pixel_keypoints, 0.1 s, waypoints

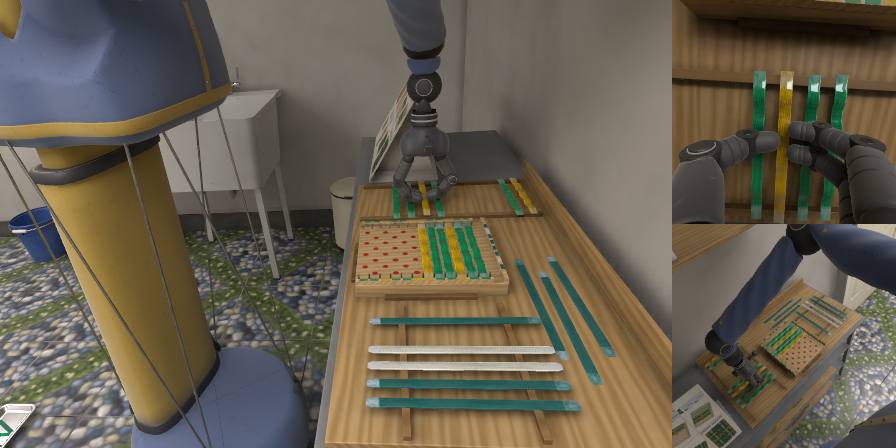R 213 -59 1094, 7 93 36, -99 3 13, 7, tips 0 -16 158, 15 14 160, -15 14 160. Base. Camera 499, -9 -88 -46

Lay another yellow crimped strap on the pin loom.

R587372482590447483582447483t500505498i500497498m500497498 B500500500
